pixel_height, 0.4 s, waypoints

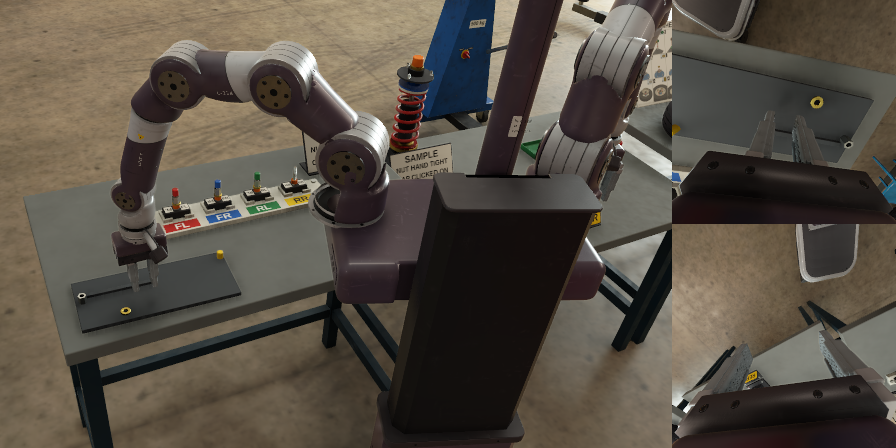R 606 784 1207, 0 100 0, -99 0 -12, 94. L -302 956 1023, 1 100 0, -89 1 -45, 27. Base. Camera 1013, 6 60 80, 100 -9 0

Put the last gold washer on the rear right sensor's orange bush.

R581192229 L123298047500501501500 B500499500
